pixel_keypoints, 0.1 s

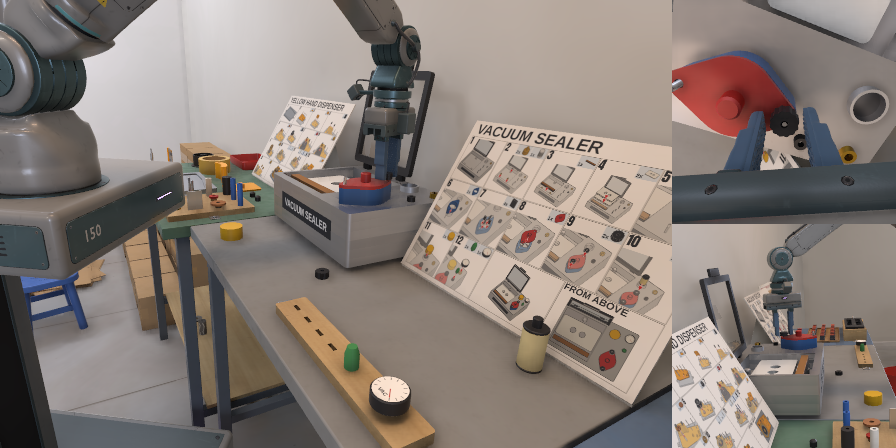R 98 -101 847, -4 95 32, 60 -24 77, 33. Camera 337, 3 -95 -32

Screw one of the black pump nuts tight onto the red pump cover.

R554326500546425496552417504
